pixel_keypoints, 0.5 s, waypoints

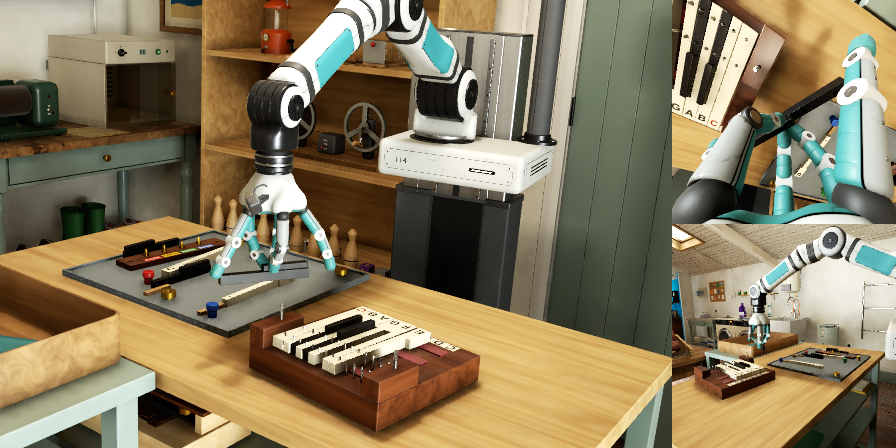R -104 62 1319, -5 96 26, -40 -26 88, 6, tips 0 -11 145, 100 -32 140, 6 9 146, -6 9 146, -90 -29 145. Base. Camera 1358, 5 -96 -26

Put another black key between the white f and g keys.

R496476446499596446486585449t500526480i501500500m487479482r514479482l501500501 B500500500
